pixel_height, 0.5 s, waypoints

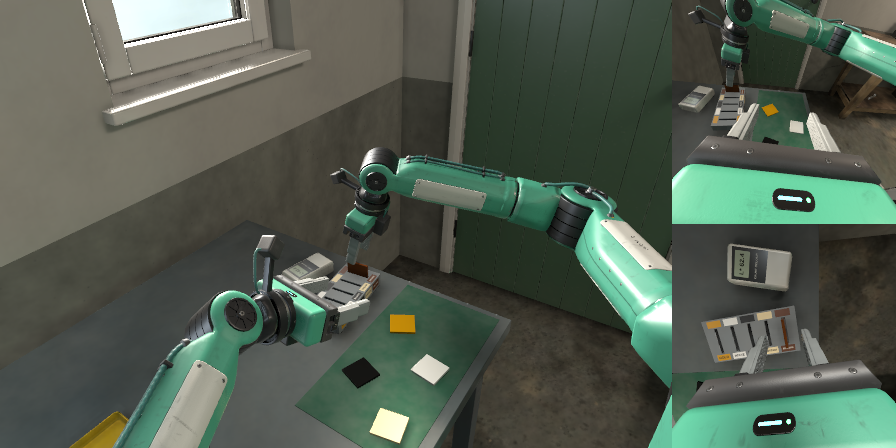R 16 594 866, -22 97 13, 51 0 86, 50. L -18 462 557, 64 36 68, 73 0 -69, 72. Camera 685, -3 52 86, 100 5 0

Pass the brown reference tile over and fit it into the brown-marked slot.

R361223163500500500530 L340295223
